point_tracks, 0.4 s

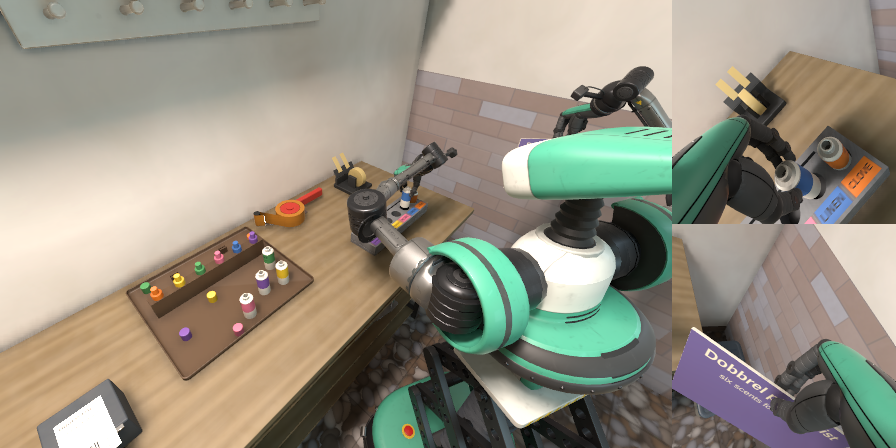R 675 -243 906, -1 77 63, -1 -63 77, 0, tips 16 39 124, 23 53 126, 6 52 125, -10 43 56, -22 42 51. L 261 -123 1106, 1 75 66, 50 56 -66, 27, tips 15 -23 124, 24 -65 126, 6 -65 125, -10 -43 56, -22 -41 51. Base. Camera 717, 2 -77 -63
0: (580.1, 101.5, 0.830)
1: (560.9, 143.9, 0.898)
2: (557.1, 141.0, 0.914)
3: (0.016, 0.039, 0.124)
4: (0.023, 0.053, 0.126)
5: (0.006, 0.052, 0.125)
6: (-0.010, 0.043, 0.056)
7: (-0.022, 0.042, 0.051)
10: (410.9, 160.5, 1.027)
11: (410.1, 192.7, 1.091)
12: (401.9, 186.4, 1.121)
13: (0.015, -0.023, 0.124)
14: (0.024, -0.065, 0.126)
15: (0.006, -0.065, 0.125)
16: (-0.010, -0.043, 0.056)
17: (-0.022, -0.041, 0.051)
base: (0.000, 0.000, 0.000)

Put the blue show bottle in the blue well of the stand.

0: (580.2, 101.4, 0.830)
1: (561.0, 143.9, 0.898)
2: (557.2, 141.0, 0.914)
3: (0.019, 0.058, 0.116)
4: (0.021, 0.042, 0.122)
5: (0.005, 0.044, 0.121)
7: (-0.021, 0.042, 0.051)
10: (411.0, 161.9, 1.033)
11: (408.9, 192.8, 1.101)
12: (403.3, 188.6, 1.122)
13: (0.016, -0.032, 0.122)
14: (0.023, -0.059, 0.124)
15: (0.006, -0.061, 0.124)
16: (-0.011, -0.043, 0.056)
17: (-0.021, -0.041, 0.051)
